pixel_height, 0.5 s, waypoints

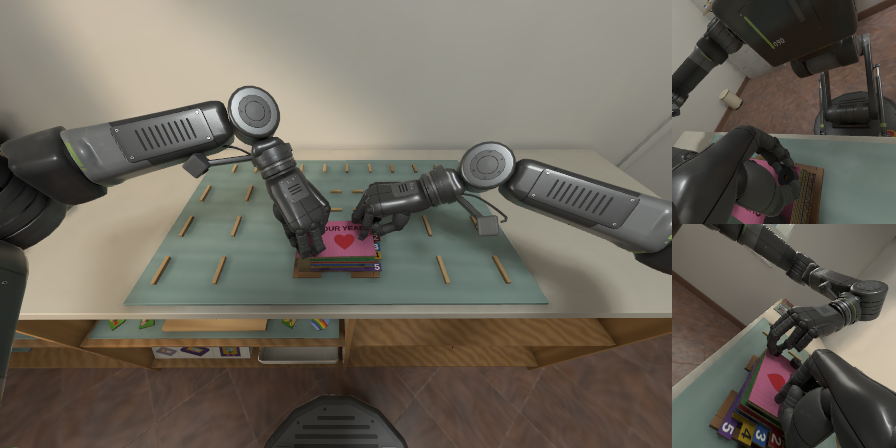R 56 346 276, -37 93 0, -93 -37 0, 0, tips 21 44 80, 17 51 125, 6 43 74, -10 40 66, -22 39 60. L -65 341 249, 0 100 0, -65 0 76, 16, tips 21 -32 124, 24 -63 125, 5 -64 125, -10 -40 60, -21 -40 54. Base. Head 0 36. Camera 421, 0 75 66, 100 0 0

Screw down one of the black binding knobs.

R363240058499500497500t500500500i499503500m500500501l500500500 L301243080499571501484t496487495i499506498m500507498r500499496l500499498 B500500500 E500498
